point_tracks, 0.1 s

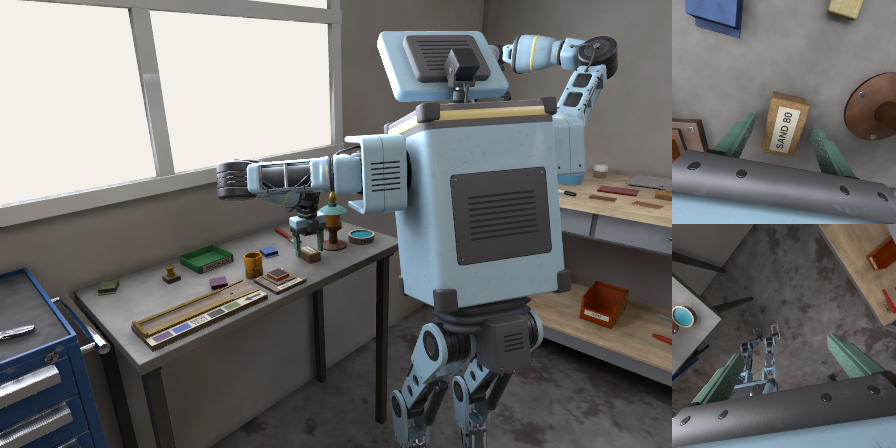R 531 -362 1470, 2 94 34, 97 -11 24, 110. L -88 87 1405, 3 94 34, 83 -21 52, 74. Base. Camera 584, -3 -94 -34
0: (491.4, 82.3, 1.429)
1: (471.3, 119.7, 1.455)
2: (504.3, 117.7, 1.485)
10: (306.6, 215.0, 1.364)
11: (320.5, 245.8, 1.429)
12: (296.1, 252.9, 1.380)
base: (0.000, 0.000, 0.000)

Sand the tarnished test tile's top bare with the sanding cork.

10: (306.7, 216.4, 1.366)
11: (320.6, 247.1, 1.431)
12: (296.2, 254.2, 1.382)
